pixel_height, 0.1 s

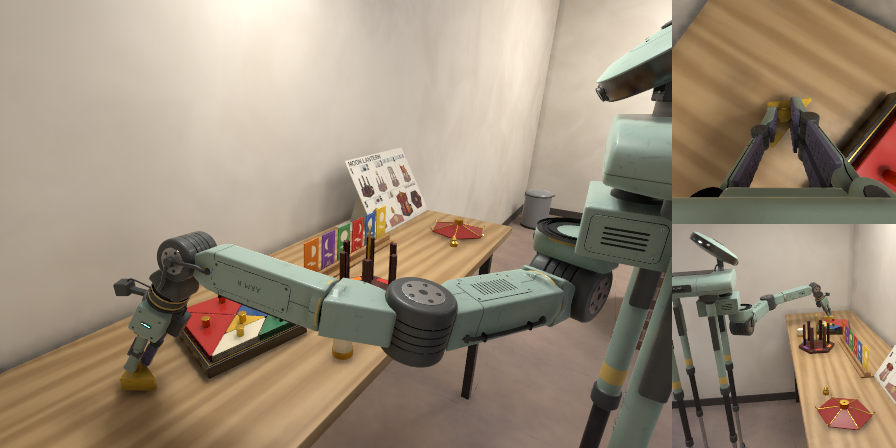R -359 461 562, -51 86 6, 13 1 99, 16. Base. Camera 517, 0 34 94, 100 0 0

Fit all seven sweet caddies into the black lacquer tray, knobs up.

R136353064500500500494 B500500500
